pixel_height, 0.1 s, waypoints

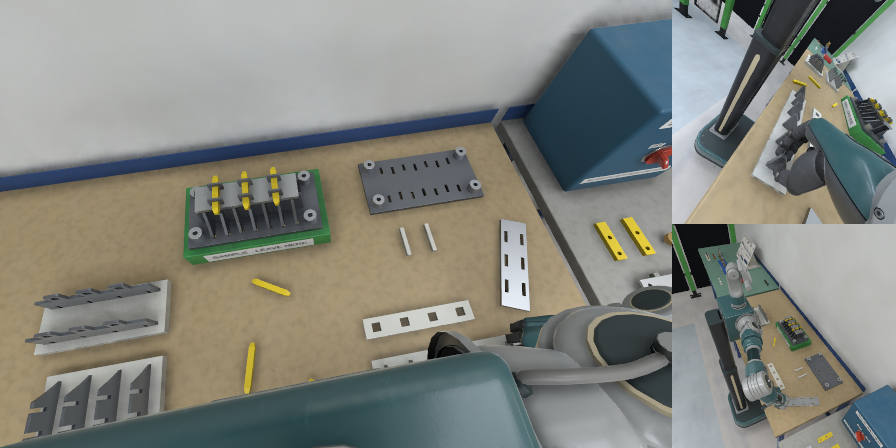R 342 636 35, -7 100 -1, -98 -7 -18, 12, tips 16 35 123, 23 61 124, 6 62 124, -10 40 65, -21 39 59. Base. Head -10 64. Camera 676, 0 90 44, 100 0 0

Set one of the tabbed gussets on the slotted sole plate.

R518354039500501500498t500503499i500498500m500498500r501500499l501501500 B499500500 E500499
